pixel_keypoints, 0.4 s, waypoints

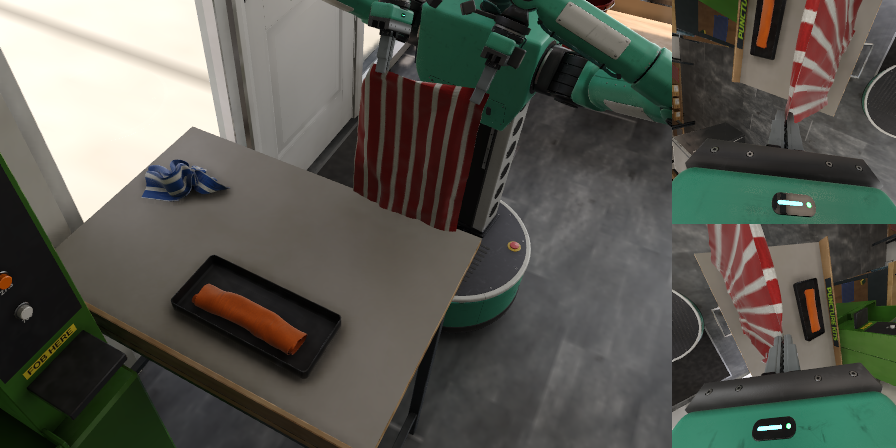R 97 -328 1235, -17 94 28, -49 17 -85, 2. L 278 -250 1163, -36 85 37, 36 -24 90, 2. Base. Camera 1941, 0 -66 -75

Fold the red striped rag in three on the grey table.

R560169511551258511549258515 L672214512644301511643302516
